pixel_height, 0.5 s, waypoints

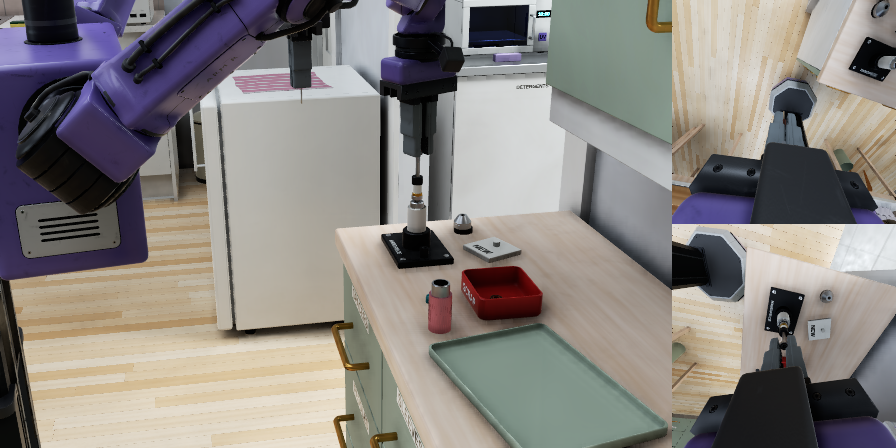R 108 308 1084, 1 100 0, 84 -1 54, 11. L -60 250 1271, 0 100 0, 29 0 -96, 5. Base. Camera 467, -1 36 93, 100 2 0

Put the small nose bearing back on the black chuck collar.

R417151150499349501489 L301079217500500500495 B500500500
